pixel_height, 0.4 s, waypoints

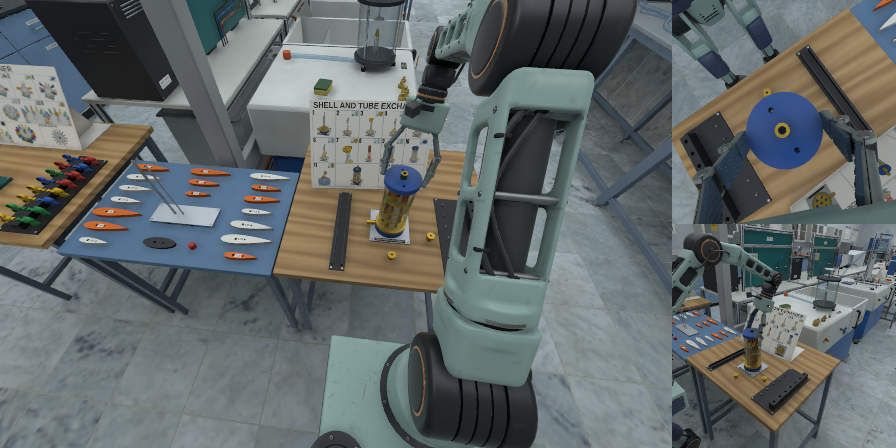R 182 470 501, -16 93 -34, -90 0 44, 99. Base. Camera 705, 0 81 59, 100 0 0

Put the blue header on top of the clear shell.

R402177223500500500490 B500500500
